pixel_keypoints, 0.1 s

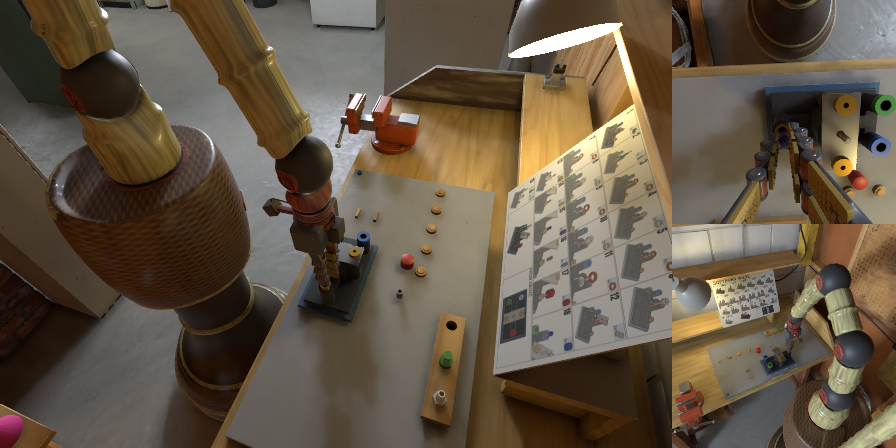R -21 98 732, 9 66 75, 34 -72 60, 11. Base. Camera 1522, -8 -67 -74

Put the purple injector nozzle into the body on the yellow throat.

R479517503484582504489566499 B500500500
